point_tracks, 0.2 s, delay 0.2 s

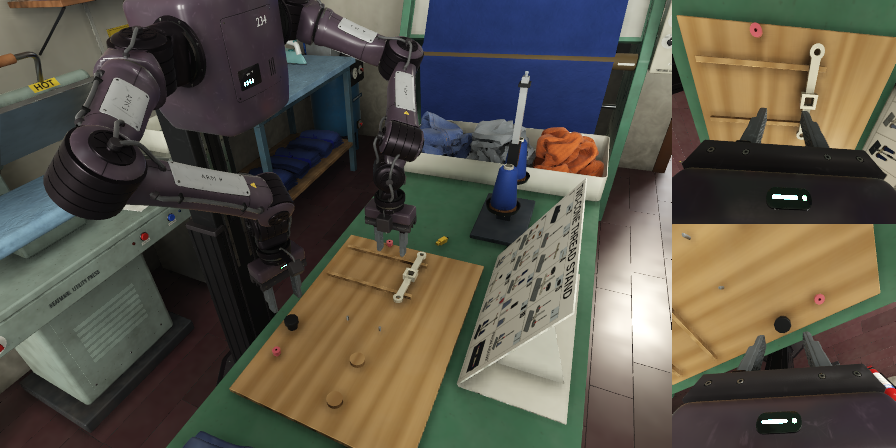R -110 162 934, 9 82 57, -75 43 -49, 53. L 135 58 1047, 10 82 57, 88 20 -44, 48. Base. Camera 756, -9 -82 -57
0: (274.7, 255.0, 0.866)
1: (297.7, 289.1, 0.952)
2: (270.3, 306.5, 0.916)
10: (389.0, 205.4, 0.979)
11: (403.7, 249.9, 1.032)
12: (377.6, 243.7, 1.062)
base: (0.000, 0.000, 0.000)

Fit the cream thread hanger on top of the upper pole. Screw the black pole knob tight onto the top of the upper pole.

0: (276.6, 261.0, 0.876)
1: (299.1, 294.2, 0.962)
2: (272.2, 311.6, 0.926)
10: (407.2, 218.1, 0.980)
11: (420.9, 262.1, 1.033)
12: (394.2, 255.6, 1.062)
